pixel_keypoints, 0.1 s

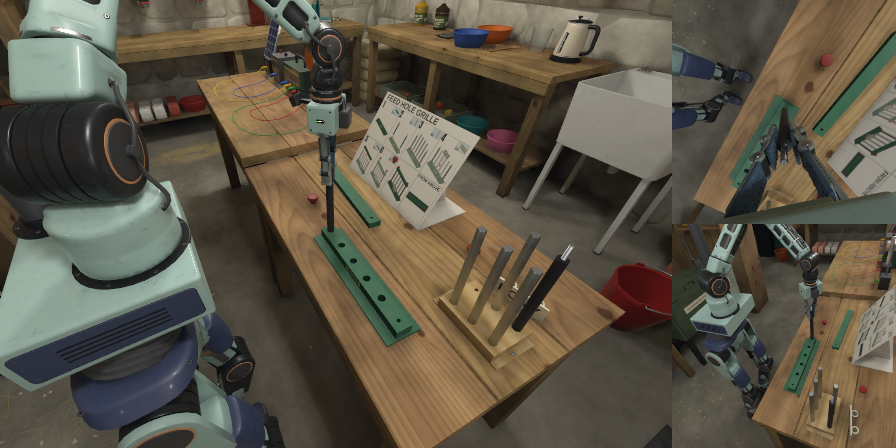R -19 -122 762, 0 76 65, 28 -62 73, 19. Base. Camera 621, -1 -76 -65

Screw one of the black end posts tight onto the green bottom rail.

R491354500489427511495422488 B500500500
